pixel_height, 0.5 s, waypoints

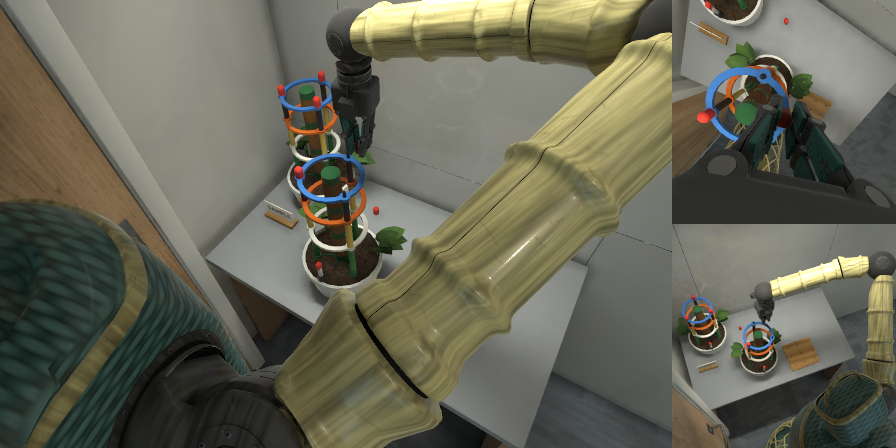R -6 563 686, 0 100 0, 91 0 -41, 15. Base. Camera 1051, -8 77 64, 100 10 0

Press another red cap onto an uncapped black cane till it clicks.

R345138464501500500485 B500500500
